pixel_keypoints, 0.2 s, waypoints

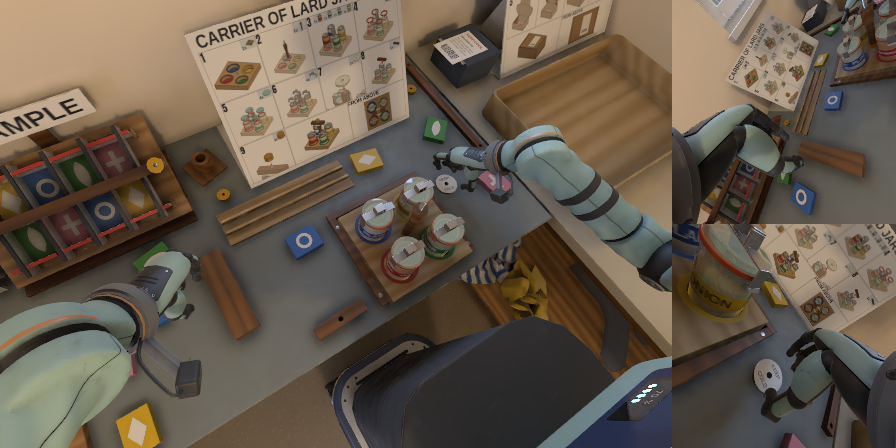R 249 -100 752, -6 41 91, -72 -65 24, 36, tips 13 6 94, 12 72 95, 5 37 62. L -184 86 438, -6 41 91, -8 91 -41, 16, tips 13 -19 104, 13 -60 105, 6 -36 62. Base. Camera 656, 6 -41 -91

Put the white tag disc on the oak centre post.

R630392529620452524598427526t500499500i500500500m500500500 L315557503353618504359581500t500500500i500500500m500500500 B501500500
